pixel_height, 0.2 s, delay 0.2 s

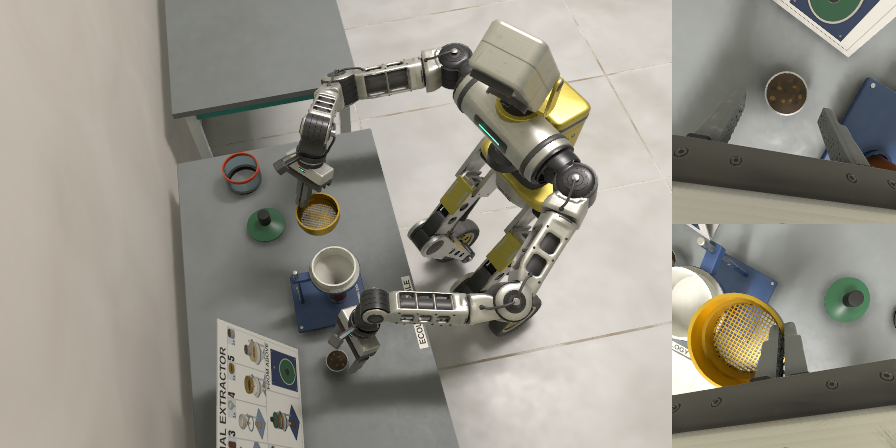R -153 1239 792, -24 93 -29, -78 0 63, 4. L -62 1406 469, -35 92 -18, -44 0 90, 80. Base. Camera 1482, -5 86 50, 100 6 0

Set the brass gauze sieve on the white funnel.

R310227258500491500496 L343352076500500500500 B500500500
